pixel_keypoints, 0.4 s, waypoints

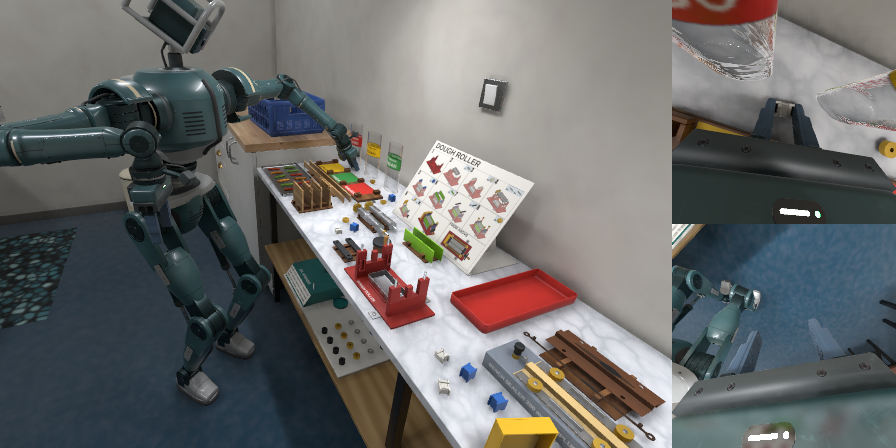R -396 13 819, -3 87 48, 12 49 -87, 66. L 91 -272 1729, 38 65 66, 55 42 -73, 25. Base. Camera 597, 4 -88 -48

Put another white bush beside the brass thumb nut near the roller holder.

R315434501332494501320522501 L508379492519409498516407487 B500500500
